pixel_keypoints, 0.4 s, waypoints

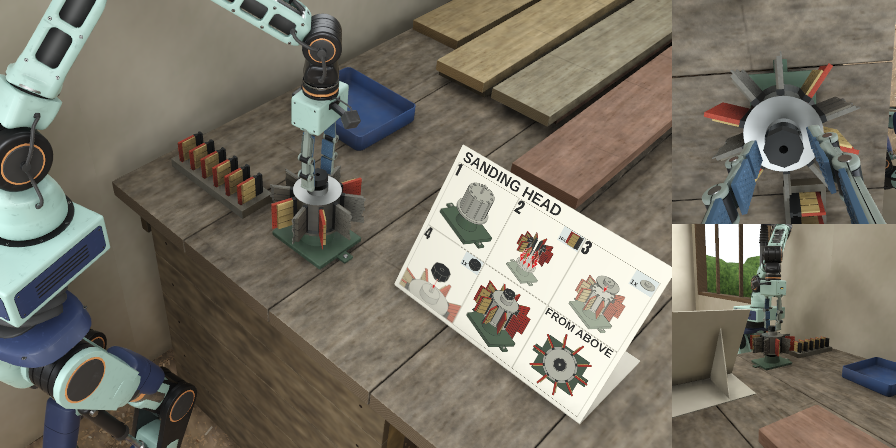R -35 -100 1479, -4 73 69, -55 56 -62, 52. Base. Camera 1105, 3 -74 -68

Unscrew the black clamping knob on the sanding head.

R483344500500421487463422513
